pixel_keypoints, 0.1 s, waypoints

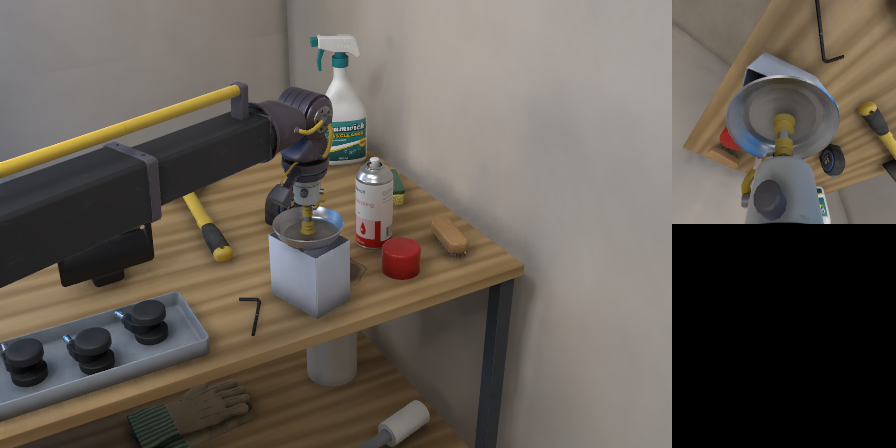R -43 10 1327, 2 87 50, -99 -4 10, 0. Camera 794, -1 -87 -50

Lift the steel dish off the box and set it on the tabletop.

R469410503
